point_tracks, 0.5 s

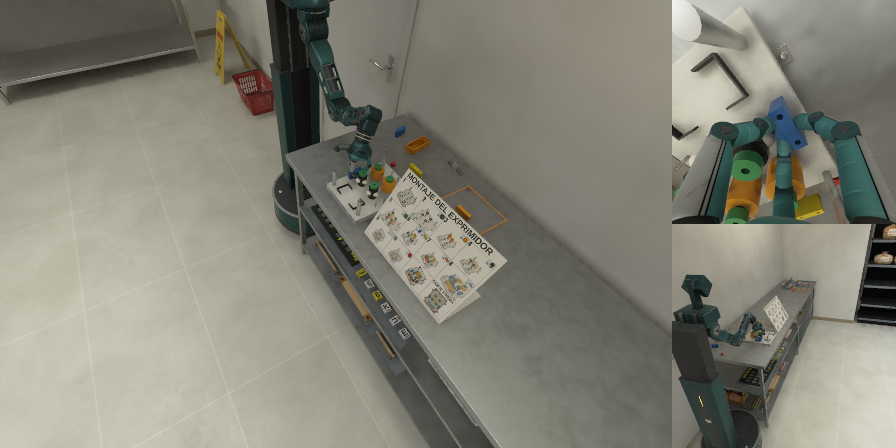R 89 -220 1366, -4 60 80, 51 -68 53, 21, tips 0 -18 152, 20 12 152, -13 7 152. Base. Camera 1005, 3 -61 -79
0: (358.8, 148.3, 1.270)
1: (353.7, 173.6, 1.355)
2: (358.4, 167.8, 1.377)
3: (0.000, -0.018, 0.152)
4: (0.020, 0.012, 0.152)
5: (-0.013, 0.007, 0.152)
base: (0.000, 0.000, 0.000)

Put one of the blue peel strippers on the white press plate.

0: (358.8, 148.7, 1.271)
1: (353.7, 174.0, 1.356)
2: (358.4, 168.2, 1.378)
3: (0.000, -0.020, 0.152)
4: (0.021, 0.012, 0.152)
5: (-0.014, 0.007, 0.152)
